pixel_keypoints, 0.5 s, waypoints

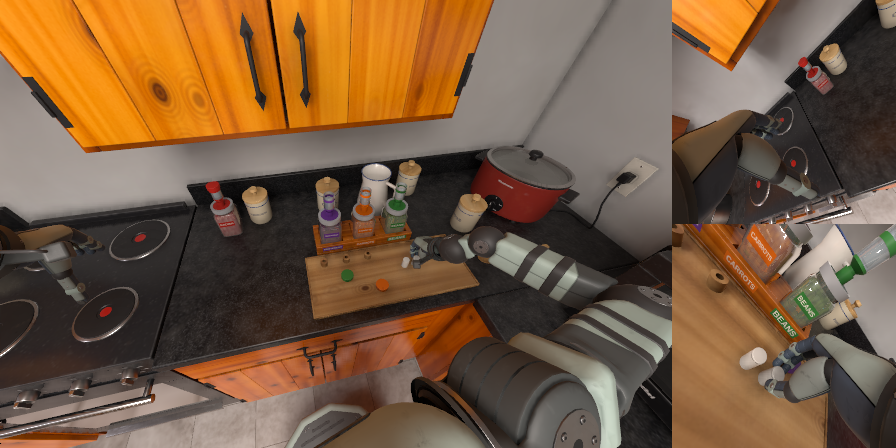R 262 111 758, 0 68 73, -14 -73 67, 17, tips 13 24 105, 20 54 105, 5 54 105, -8 34 55. L -389 73 368, 0 68 73, 43 66 -62, 81, tips 13 10 103, 18 -89 104, 3 -89 105, -11 -90 102. Base. Camera 669, 0 -68 -73

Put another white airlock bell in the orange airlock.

R591511492581550500579543486t501513496i499493498m500495498r500500498 L177487501246608501260533501 B500500500
